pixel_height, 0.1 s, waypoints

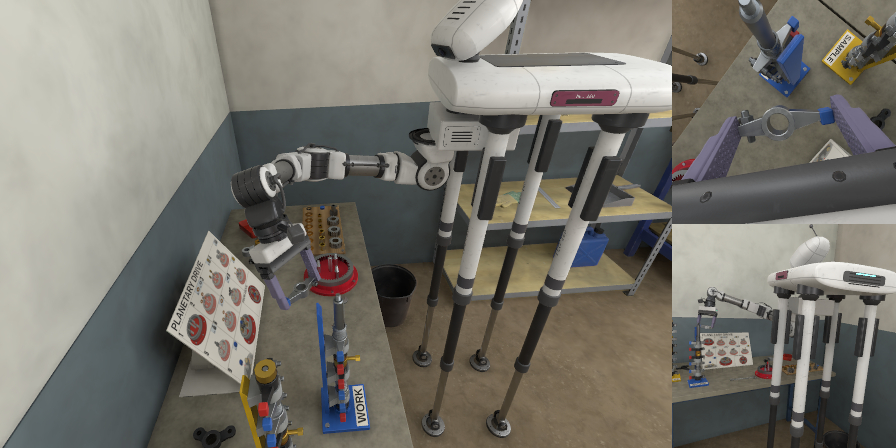R -89 492 529, 31 93 -22, -57 0 -82, 87. Base. Camera 845, -2 54 84, 100 3 0

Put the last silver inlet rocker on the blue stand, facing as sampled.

R312283389501456503489 B500500500
